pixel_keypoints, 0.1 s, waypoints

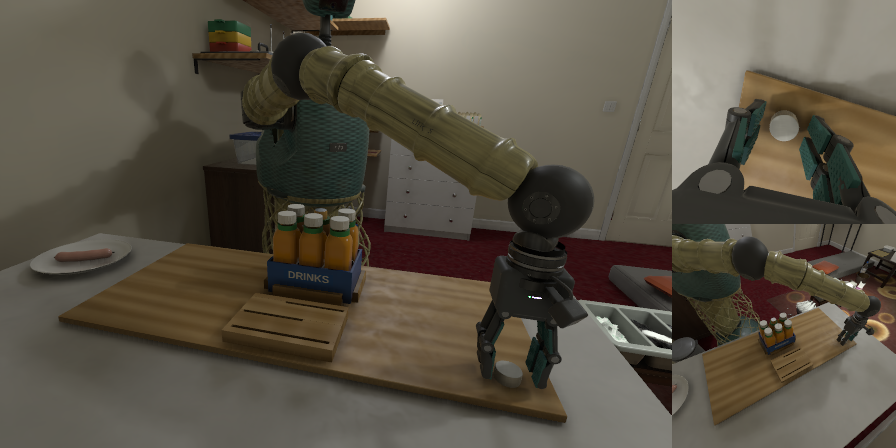R 245 192 483, -3 95 32, -97 -10 21, 54. Camera 373, 3 -95 -32

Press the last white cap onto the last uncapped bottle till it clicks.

R688596506701716504644703504
